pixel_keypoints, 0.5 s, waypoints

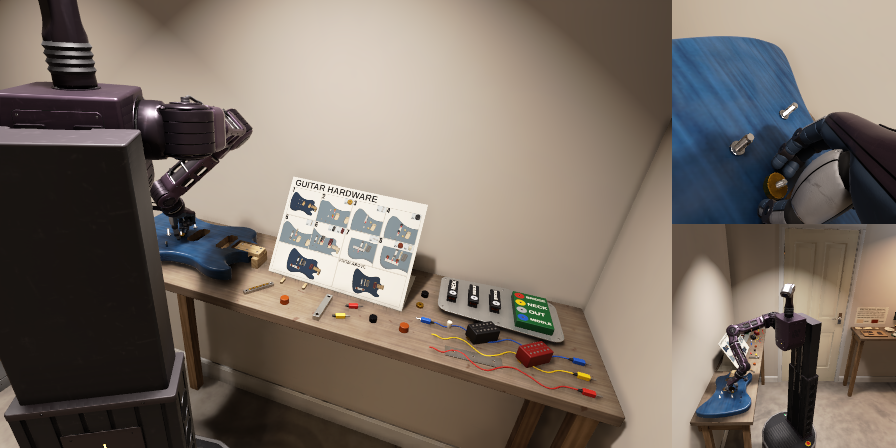R -496 31 1206, -6 90 44, 3 -44 90, 27, tips 12 19 104, 20 59 105, 6 59 105, -8 34 55, -18 33 48. Base. Camera 657, 7 -90 -44

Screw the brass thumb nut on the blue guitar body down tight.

R341461500351517508339509492t500499500i500500500m500500500r500500501l501500501 B500500500
